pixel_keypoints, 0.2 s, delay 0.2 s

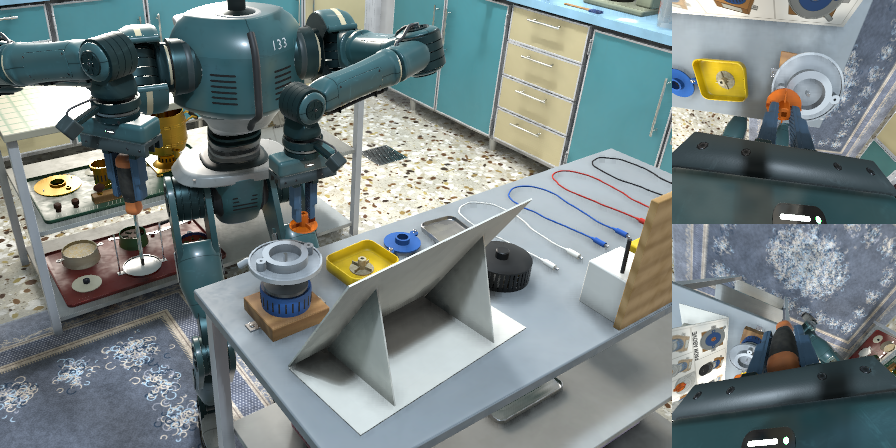R -320 -54 1041, -2 86 52, -94 -19 28, 29. L -59 -20 1217, -2 85 52, -86 25 -44, 16. Base. Camera 822, 2 -86 -51

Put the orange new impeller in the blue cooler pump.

R283339500300448504289445496 L447426492443517494453513489 B500500500
